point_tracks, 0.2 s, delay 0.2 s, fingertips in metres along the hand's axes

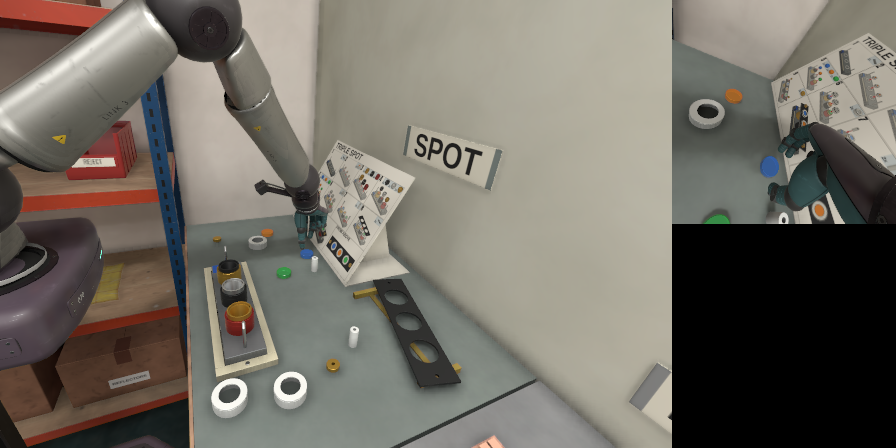R -85 41 854, -7 89 45, 15 -43 89, 45, tips 15 17 124, 24 77 125, 7 77 125, -10 40 66, -21 39 60. Base. Camera 472, 7 -90 -43
0: (305.4, 197.2, 0.800)
1: (301.2, 243.6, 0.825)
2: (306.9, 232.3, 0.883)
3 thumb: (0.015, 0.017, 0.124)
4 index: (0.024, 0.077, 0.125)
5 middle: (0.007, 0.077, 0.125)
6 ring: (-0.010, 0.040, 0.066)
7 little: (-0.021, 0.039, 0.060)
base: (0.000, 0.000, 0.000)

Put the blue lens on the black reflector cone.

0: (307.9, 196.0, 0.815)
1: (304.4, 241.6, 0.840)
2: (308.8, 230.5, 0.898)
7 little: (-0.021, 0.039, 0.059)
